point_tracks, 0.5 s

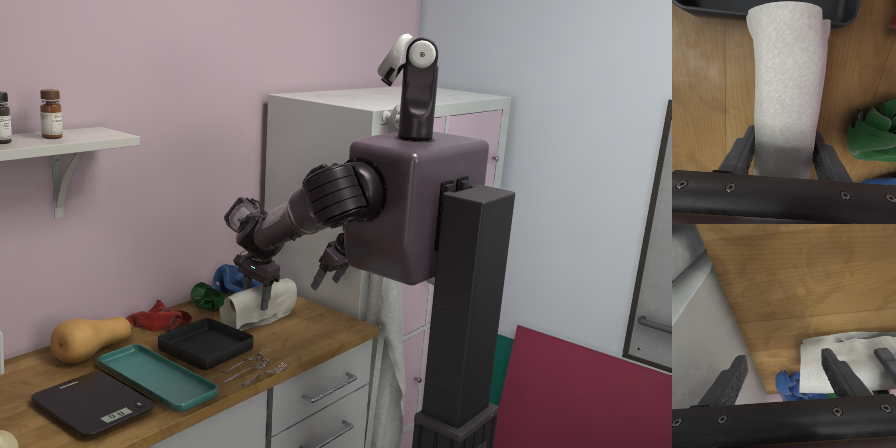R -27 159 2032, -42 74 52, -64 17 -75, 80. L -218 209 1994, -13 93 34, -78 -31 55, 55. Base. Camera 1708, 6 -96 -27
0: (343.4, 248.9, 1.969)
1: (336.7, 276.4, 2.069)
2: (313.1, 284.5, 1.995)
10: (259.1, 259.6, 1.953)
11: (245.0, 295.1, 2.014)
12: (264.8, 305.1, 1.973)
base: (0.000, 0.000, 0.000)

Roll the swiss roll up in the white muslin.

0: (343.4, 249.0, 1.969)
1: (336.7, 276.4, 2.069)
2: (313.1, 284.6, 1.995)
10: (260.6, 250.9, 1.923)
11: (244.5, 285.8, 1.985)
12: (265.0, 296.5, 1.950)
